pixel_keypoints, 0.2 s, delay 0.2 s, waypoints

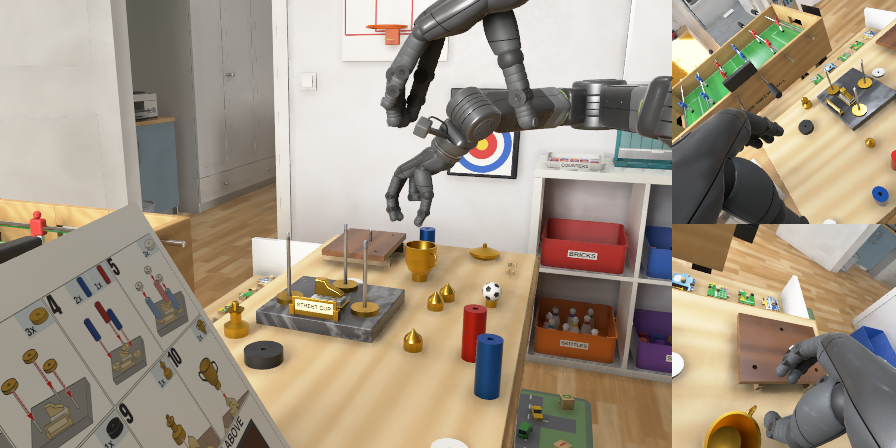R 136 -12 1130, -8 98 19, -64 -20 74, 39, tips 15 25 123, 23 79 125, 6 79 124, -10 40 65, -21 39 58. L 121 -104 578, 8 93 36, 84 13 -52, 96, tips 15 12 123, 21 -106 124, 4 -106 125, -13 -107 122, -28 -104 102. Base. Camera 1125, 0 -97 -25

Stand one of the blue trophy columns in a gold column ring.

R590395531597492538577484533t500491501i500498500m500498501r500500500l500499501 L626137500 B500500500
